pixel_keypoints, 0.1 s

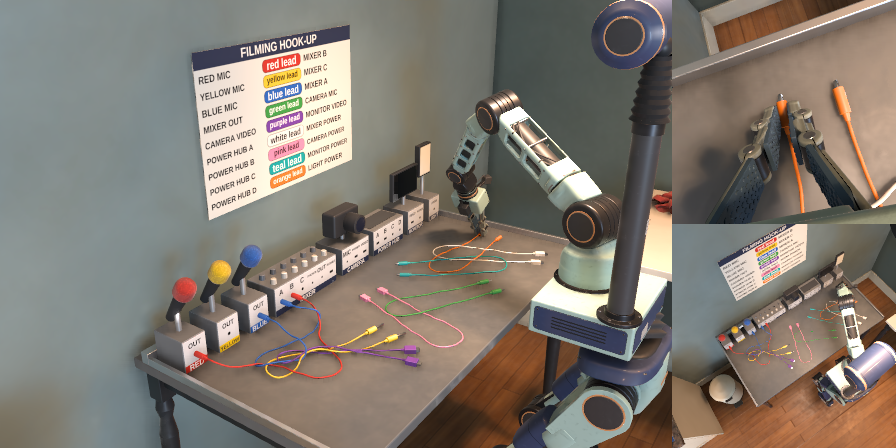R 469 18 2197, 36 64 68, 76 23 -61, 11. Base. Camera 899, -3 -92 -39

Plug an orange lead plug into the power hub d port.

R634471500639506499645508502 B500500500
